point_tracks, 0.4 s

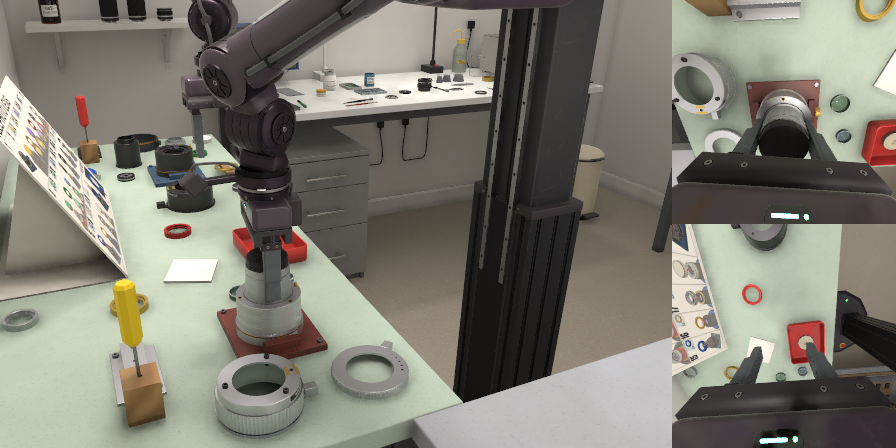R -194 -130 1013, -1 92 40, 92 -15 37, 62. L -91 72 792, -1 92 40, -29 -38 88, 58. Base. Camera 471, 1 -92 -40
0: (216.3, 74.7, 0.965)
1: (196.6, 149.0, 0.998)
2: (244.4, 144.1, 1.028)
10: (263.0, 192.4, 0.745)
11: (261.2, 264.0, 0.827)
12: (272.3, 291.4, 0.758)
base: (0.000, 0.000, 0.000)

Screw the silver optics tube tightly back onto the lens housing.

0: (216.3, 74.9, 0.965)
1: (196.6, 149.1, 0.998)
2: (244.4, 144.3, 1.029)
10: (263.2, 192.1, 0.745)
11: (282.0, 268.6, 0.814)
12: (250.3, 285.6, 0.771)
